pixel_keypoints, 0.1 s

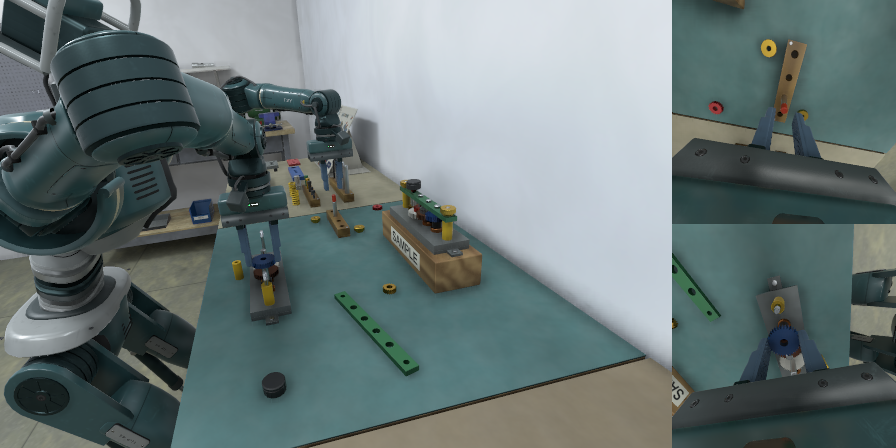R -132 58 666, 8 92 37, -97 15 -17, 39. L -8 -105 984, 9 92 37, -97 16 -17, 25. Base. Camera 384, -8 -92 -37

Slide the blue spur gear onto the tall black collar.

R416455502441546501413553504 L492373500488442500504438500 B500500500
